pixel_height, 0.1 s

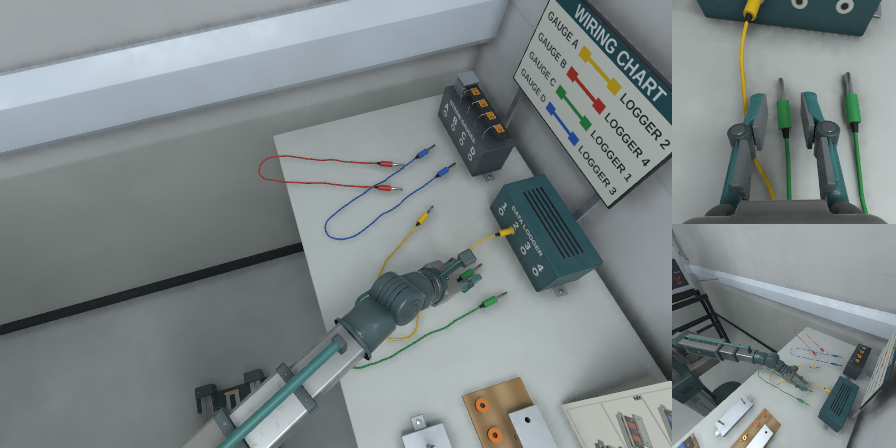R 245 763 282, 73 55 40, 48 0 -88, 30. Base. Camera 804, -3 89 46, 100 4 0

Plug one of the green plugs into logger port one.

R464273023500500500500
